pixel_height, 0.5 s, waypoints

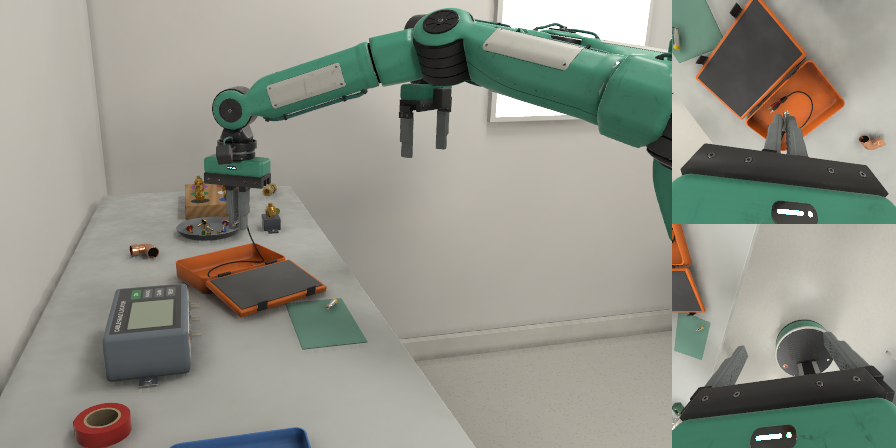R 171 205 1211, 0 100 0, 65 0 76, 110. L -180 327 1113, -3 100 1, -96 -3 26, 8. Camera 441, 0 28 96, 100 0 0

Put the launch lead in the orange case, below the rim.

R424146236500500500500 L215239077501550506492
